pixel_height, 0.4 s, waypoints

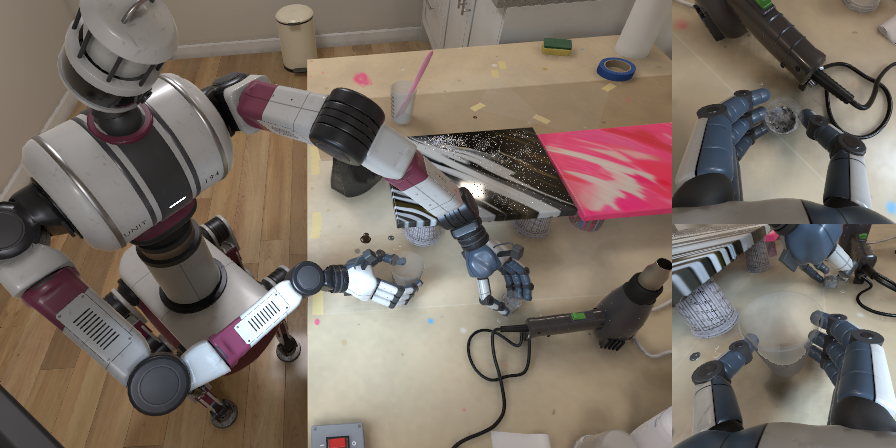R 105 820 540, 92 31 22, 23 0 -97, 58, tips 0 -39 145, 23 38 147, 0 36 147, -23 35 147. L 320 828 473, 50 68 -54, -73 0 -68, 35, tips 0 26 145, 23 -24 146, 0 -27 147, -23 -25 146. Camera 861, -5 76 65, 100 6 0

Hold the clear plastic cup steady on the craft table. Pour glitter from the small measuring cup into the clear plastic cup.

R404274043500500500485t500503500i500498500m500498500r500498500 L511295049501504498485t500498499i500501500m500504499r500501500
